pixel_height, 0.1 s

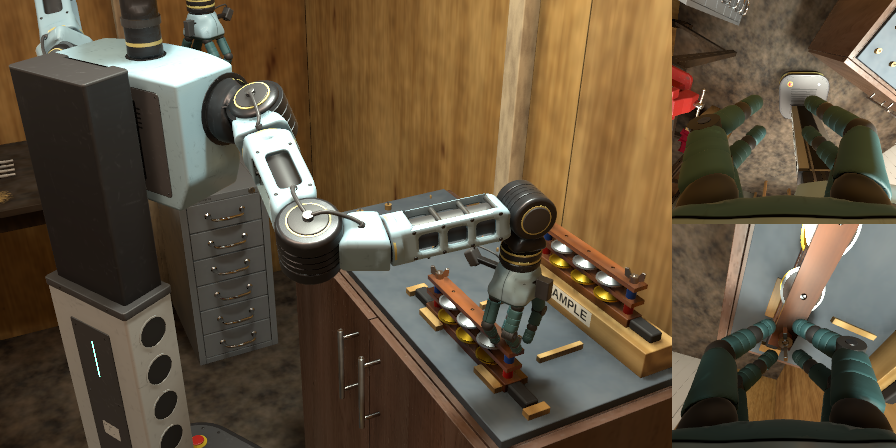R 253 716 938, 0 100 0, 68 0 73, 16, tips 19 -16 131, 19 16 131, -19 17 130, -19 -15 130. L -294 498 1617, 0 100 0, 82 0 -58, 40, tips 18 28 131, 19 -28 131, -19 -28 131, -19 28 131. Base. Camera 831, -1 48 88, 100 2 0

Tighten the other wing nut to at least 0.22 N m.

R511331123500500500499t500500500i500499500m500498500r500498500 L207072333500500500500i500500500m500500500r500501500 B500500500
